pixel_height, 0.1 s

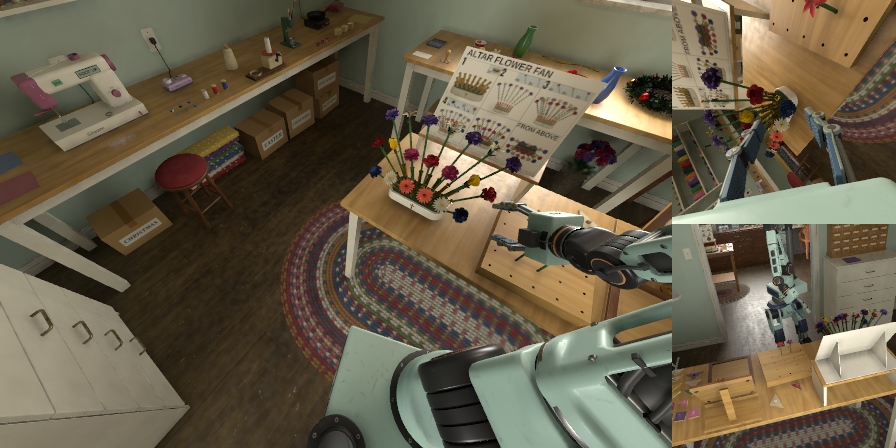R 423 522 362, -2 70 72, 4 72 -70, 71. Base. Camera 787, 0 82 57, 100 0 0

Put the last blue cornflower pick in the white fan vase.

done
